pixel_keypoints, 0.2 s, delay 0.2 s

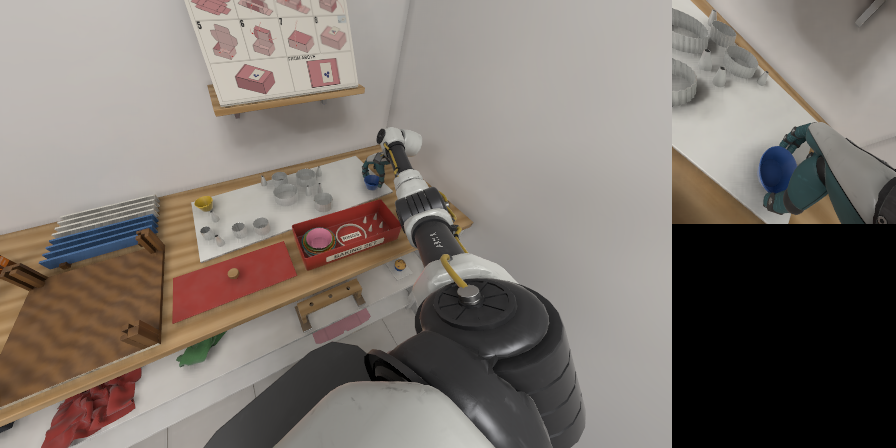R 147 -180 897, -1 66 75, -58 -61 54, 66, tips 15 5 125, 24 86 126, 6 86 125, -10 40 62, -21 39 56. Base. Camera 608, 2 -66 -75

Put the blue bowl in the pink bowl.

R537380421539431433526418426t500506500i500497500m500495499r500500496l500501497 B500500500
